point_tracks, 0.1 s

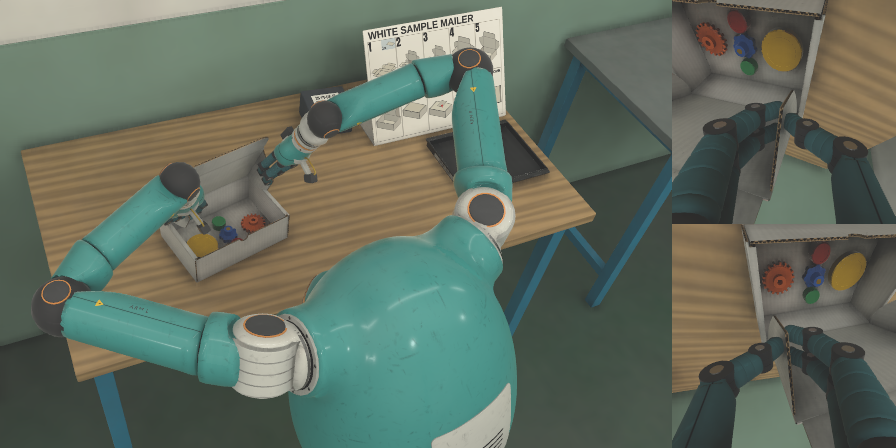R -145 -109 1627, -53 42 74, -70 28 -66, 0, tips 0 -7 144, 12 7 147, -12 6 146. L -317 -23 1532, -17 22 96, -81 53 -26, 0, tips 0 7 145, 12 -7 147, -12 -7 146. Base. Camera 2123, 10 -66 -75
0: (295.9, 147.1, 1.539)
1: (272.9, 173.0, 1.634)
2: (266.0, 175.1, 1.620)
3: (0.000, -0.007, 0.144)
4: (0.012, 0.007, 0.147)
5: (-0.012, 0.006, 0.146)
10: (181.0, 197.4, 1.416)
11: (178.9, 214.4, 1.529)
12: (187.1, 209.4, 1.534)
13: (0.000, 0.007, 0.145)
14: (0.012, -0.007, 0.147)
15: (-0.012, -0.007, 0.146)
base: (0.000, 0.000, 0.000)

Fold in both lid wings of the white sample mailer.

0: (297.7, 151.7, 1.544)
1: (273.4, 175.5, 1.639)
2: (266.6, 177.7, 1.626)
3: (0.000, 0.011, 0.134)
4: (0.012, -0.010, 0.138)
5: (-0.012, -0.011, 0.138)
10: (182.9, 203.3, 1.419)
11: (180.2, 217.5, 1.533)
12: (188.4, 212.4, 1.538)
13: (0.000, -0.012, 0.134)
14: (0.012, 0.010, 0.138)
15: (-0.012, 0.009, 0.138)
